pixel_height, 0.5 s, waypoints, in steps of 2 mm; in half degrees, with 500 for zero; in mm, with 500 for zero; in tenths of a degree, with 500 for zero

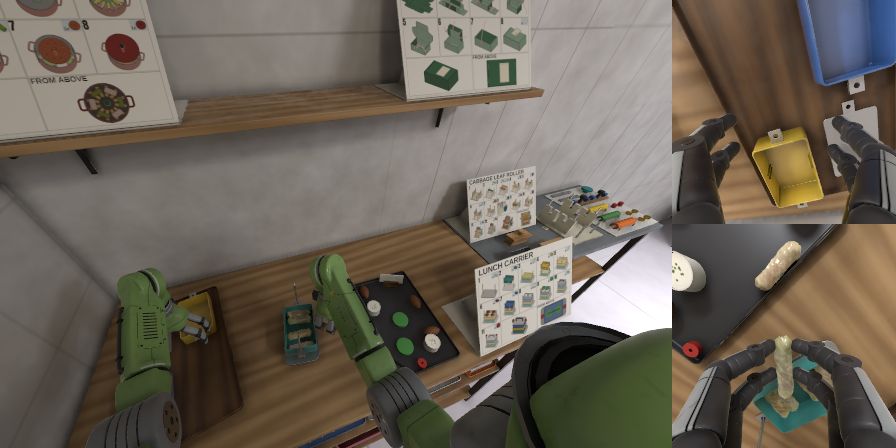R -16 749 405, 1 100 -1, -38 0 -92, 15, tips 18 -15 146, 18 15 146, -18 16 146, -18 -15 146. L -451 741 349, 0 100 0, -98 0 -17, 106, tips 18 62 147, 18 -61 147, -18 -61 147, -18 61 147. Base. Camera 1692, 0 65 76, 100 0 0

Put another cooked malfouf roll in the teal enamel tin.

R297314475500433501485t500504499i500494498m500496499r500505498 L183337475500500500499i500500500m500500500r500500500 B500500500
